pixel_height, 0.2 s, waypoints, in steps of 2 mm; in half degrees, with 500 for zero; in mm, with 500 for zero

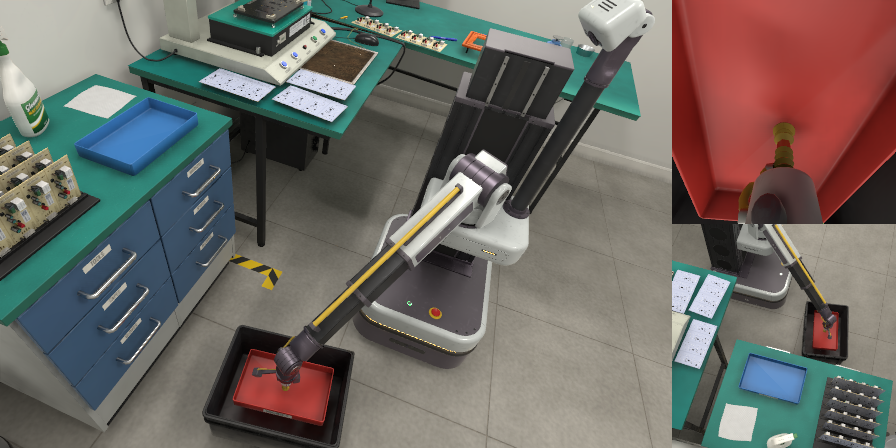R 6 1310 524, 0 100 0, -25 0 97, 0. Camera 1453, 9 71 70, 99 -13 0

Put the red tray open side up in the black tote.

R284390053500501500500
